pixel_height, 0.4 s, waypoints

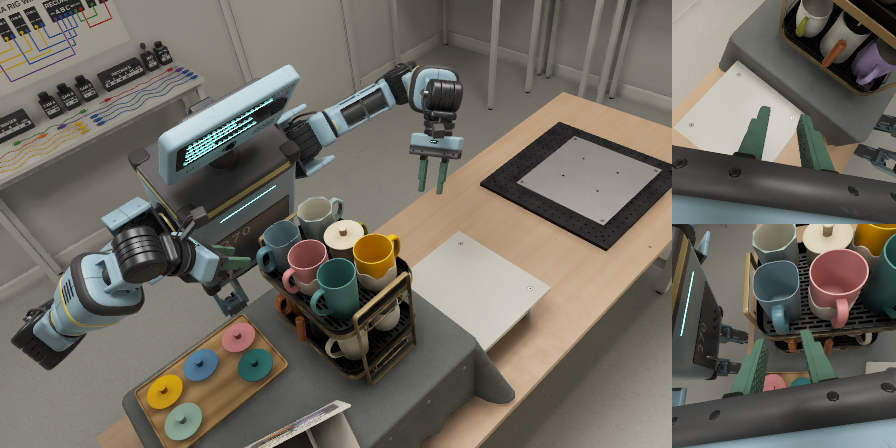R -309 684 642, 46 71 53, 75 0 -66, 37. L 94 785 888, -23 82 -53, -92 0 40, 31. Base. Camera 1237, -11 69 71, 99 16 0

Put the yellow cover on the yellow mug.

R193305467500480501500 L430186453 B500500500
